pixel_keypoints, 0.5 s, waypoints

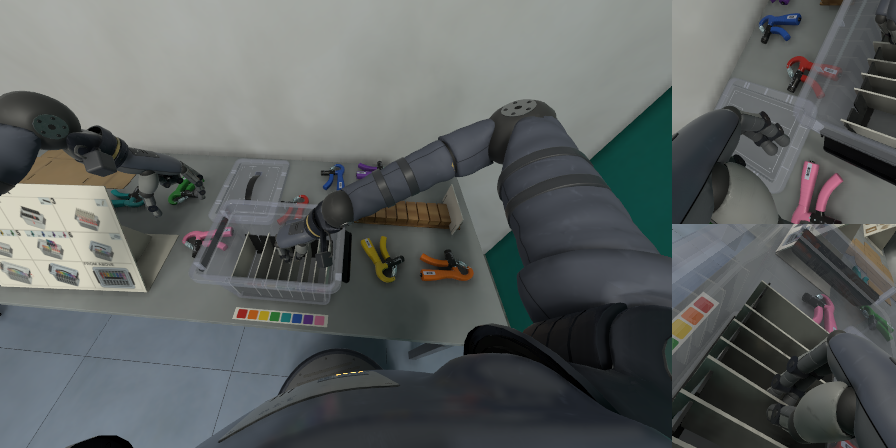R -110 88 588, -6 60 80, -99 -11 0, 0, tips 15 41 125, 24 54 126, 6 54 126, -10 42 56, -22 42 51. L -351 -50 502, -12 70 71, -61 51 -61, 75, tips 15 -2 124, 24 -92 125, 6 -92 125, -10 -40 66, -21 -39 59. Base. Camera 620, 0 -59 -81

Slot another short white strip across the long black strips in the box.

R453514512463552511453551511t501498500i500502500m500502500r500499501l501499501 L319392500322480505363453496t500499501i500500501m500500500r500500499l500500500 B500500500
